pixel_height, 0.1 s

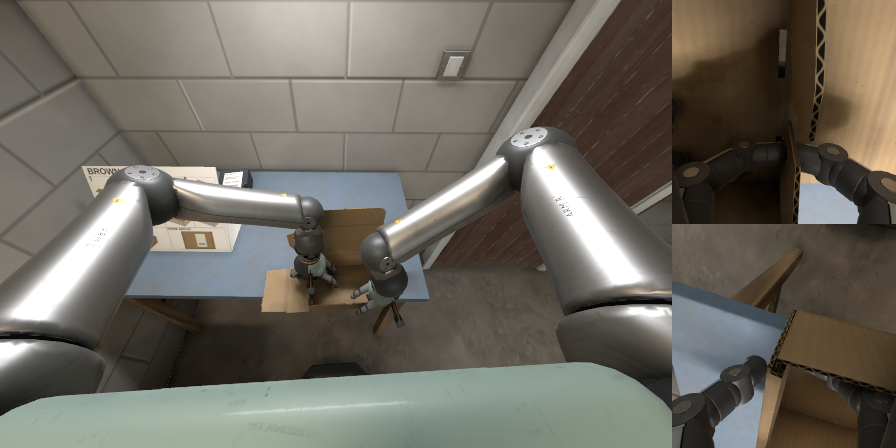R 149 659 252, 17 96 24, -93 24 -29, 26, tips 0 -22 145, 23 95 136, 0 21 146, -23 94 136. L -82 689 310, -7 100 -1, -100 -7 -3, 0, tips 0 11 129, 23 -83 142, 0 -5 130, -23 -84 142. Base. Head -3 52. Camera 706, 0 79 62, 100 0 0

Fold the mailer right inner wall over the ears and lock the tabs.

R384291047500500500503t500498500i500507494m500501500r500508494 L309280005499500508500t500481486i500505502m500528475r500505502 B500500500 E499499
